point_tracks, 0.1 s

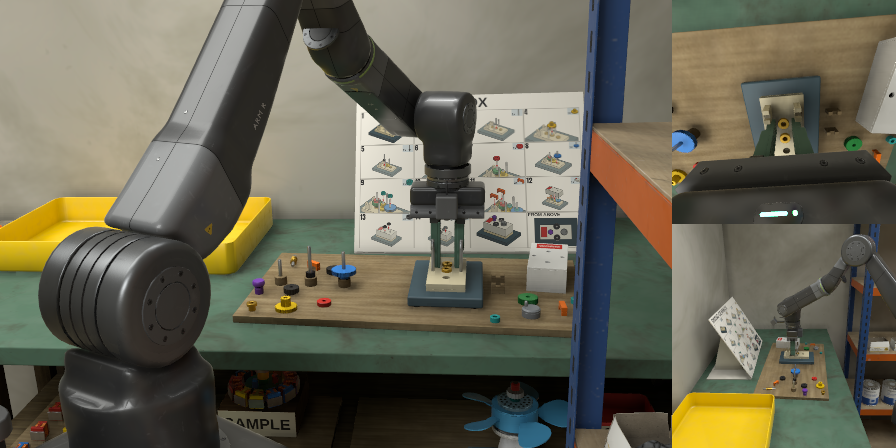R 175 55 1194, 4 96 29, 98 1 -18, 21. Base. Camera 467, -4 -95 -30
0: (446.6, 183.8, 1.159)
1: (433.2, 257.8, 1.198)
2: (459.7, 258.3, 1.191)
base: (0.000, 0.000, 0.000)

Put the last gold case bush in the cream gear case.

0: (446.5, 179.3, 1.157)
1: (430.6, 253.5, 1.196)
2: (462.3, 254.2, 1.187)
